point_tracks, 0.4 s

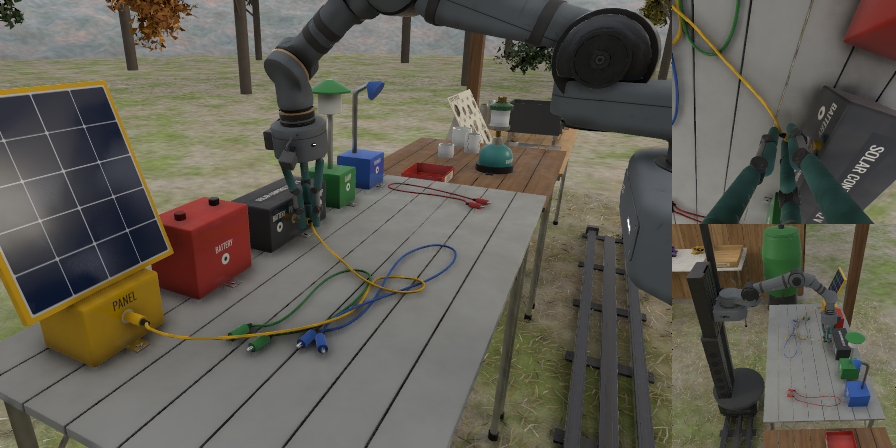R -53 -9 973, 8 88 47, -84 31 -44, 15. Base. Camera 1195, 0 -93 -36
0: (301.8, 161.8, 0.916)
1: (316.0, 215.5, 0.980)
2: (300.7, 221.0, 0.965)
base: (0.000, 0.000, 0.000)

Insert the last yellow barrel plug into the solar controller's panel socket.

0: (298.6, 160.8, 0.919)
1: (309.1, 215.6, 0.980)
2: (300.4, 218.7, 0.971)
